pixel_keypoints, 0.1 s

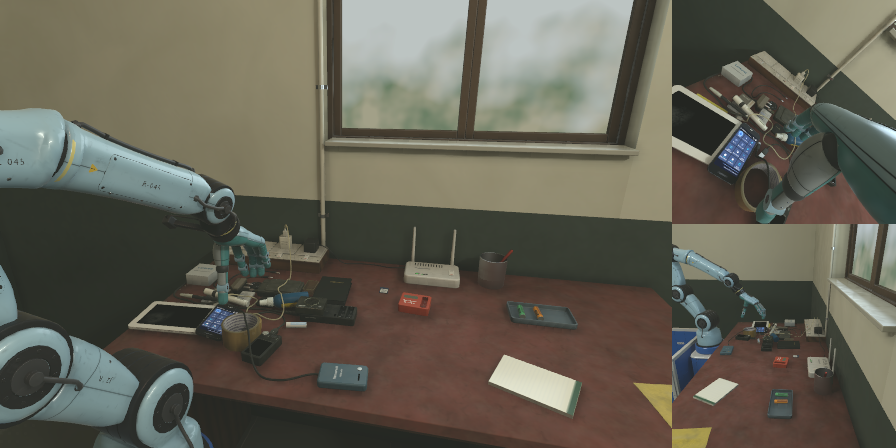R -227 135 936, 1 95 31, 18 -31 93, 114, tips 18 -13 147, 25 124 148, 5 125 149, -15 125 145, -33 123 122. Camera 565, 0 -95 -33

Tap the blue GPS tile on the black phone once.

R387533534379625536403583532t500500500i500500500r500500500
